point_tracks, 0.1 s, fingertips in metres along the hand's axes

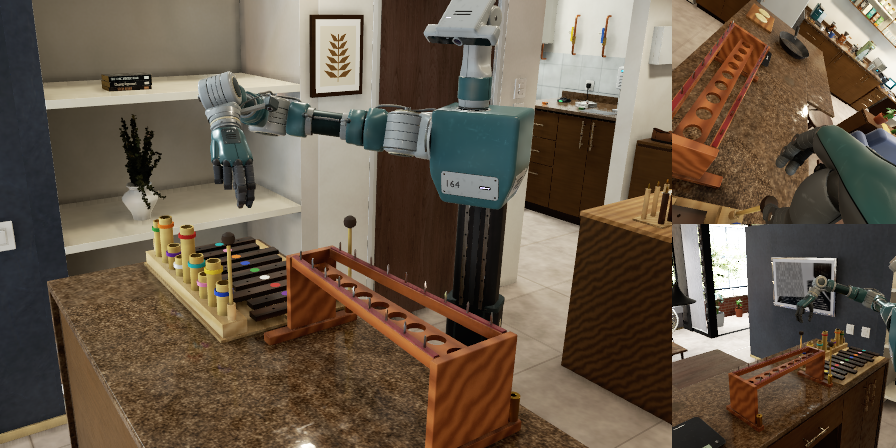R -187 -53 1288, 0 95 32, 32 30 -90, 41, tips 15 19 125, 23 75 125, 6 74 125, -10 40 66, -21 39 60. Base. Camera 663, 1 -95 -32
0: (237.9, 136.5, 1.250)
1: (238.1, 192.3, 1.316)
2: (243.9, 200.4, 1.261)
3 thumb: (0.015, 0.019, 0.125)
4 index: (0.023, 0.075, 0.125)
5 middle: (0.006, 0.074, 0.125)
6 ring: (-0.010, 0.040, 0.066)
7 little: (-0.021, 0.039, 0.060)
base: (0.000, 0.000, 0.000)

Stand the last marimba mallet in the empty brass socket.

0: (224.5, 149.0, 1.249)
1: (226.0, 204.1, 1.315)
2: (228.0, 213.0, 1.259)
7 little: (-0.021, 0.039, 0.059)
